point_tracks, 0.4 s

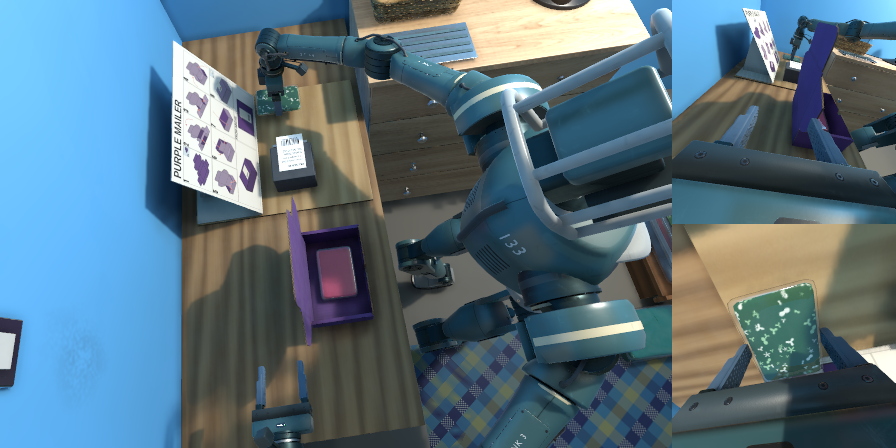R -181 -390 1197, -3 36 93, 13 93 -35, 95. L -114 303 802, -12 -80 59, 99 -15 1, 70. Base. Camera 1822, -5 -35 -94
0: (272.0, 68.5, 1.085)
1: (275.2, 81.9, 1.218)
2: (278.0, 112.2, 1.177)
10: (282.8, 434.2, 0.732)
11: (301.7, 366.1, 0.803)
12: (258.8, 372.6, 0.802)
base: (0.000, 0.000, 0.000)

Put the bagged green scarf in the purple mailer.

0: (271.0, 65.1, 1.074)
1: (274.4, 79.5, 1.205)
2: (277.2, 109.3, 1.166)
10: (282.8, 434.1, 0.732)
11: (301.6, 366.0, 0.803)
12: (258.7, 372.6, 0.802)
